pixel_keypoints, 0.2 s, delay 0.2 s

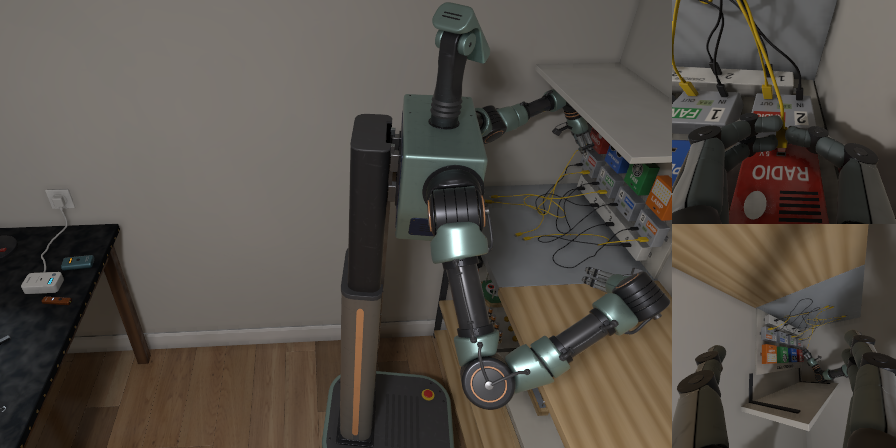R 644 138 1162, 38 2 93, -89 -27 37, 126, tips 0 -75 146, 12 74 147, -12 74 147. L 881 -269 1842, 46 69 55, -5 -60 80, 5, tips 0 10 129, 12 -10 130, -12 -13 131. Base. Camera 1096, 0 -80 -60

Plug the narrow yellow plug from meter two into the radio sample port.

R791597500819605500748574500t500500500i500500500m500500500 L736346500743385498745388503t500482487i500513492m500518489 B500500500
